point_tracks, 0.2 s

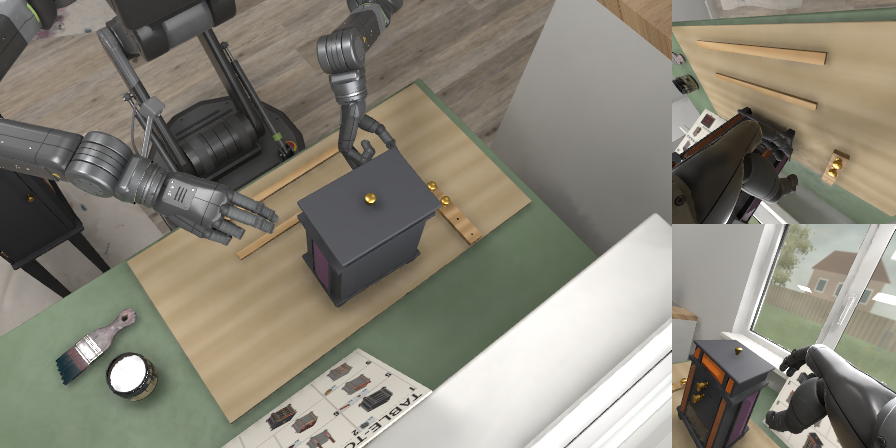R -125 -10 888, 60 33 73, 71 20 -67, 60, tips 15 9 125, 24 84 125, 7 84 126, -10 40 66, -22 39 59. L 96 -123 1152, 77 60 20, 63 -68 -38, 28, tips 15 -25 124, 24 -68 126, 6 -69 125, -10 -41 66, -21 -39 59. Base. Camera 1887, 1 -43 -90
0: (188.0, 186.0, 0.800)
1: (234.9, 211.3, 0.915)
2: (268.2, 221.4, 0.861)
3: (0.015, 0.009, 0.125)
4: (0.024, 0.084, 0.125)
5: (0.007, 0.084, 0.126)
6: (-0.010, 0.040, 0.066)
7: (-0.022, 0.039, 0.059)
10: (336.6, 119.7, 1.128)
11: (393.1, 150.1, 1.143)
12: (376.7, 168.2, 1.161)
13: (0.015, -0.025, 0.124)
14: (0.024, -0.068, 0.126)
15: (0.006, -0.069, 0.125)
16: (-0.010, -0.041, 0.066)
17: (-0.021, -0.039, 0.059)
base: (0.000, 0.000, 0.000)

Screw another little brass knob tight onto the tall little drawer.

0: (188.1, 186.0, 0.800)
1: (234.8, 211.2, 0.915)
2: (268.3, 221.4, 0.861)
3: (0.014, 0.009, 0.125)
4: (0.024, 0.085, 0.125)
7: (-0.021, 0.039, 0.059)
10: (355.0, 121.5, 1.114)
11: (407.9, 151.7, 1.154)
12: (391.1, 170.2, 1.163)
13: (0.015, -0.026, 0.124)
15: (0.006, -0.068, 0.125)
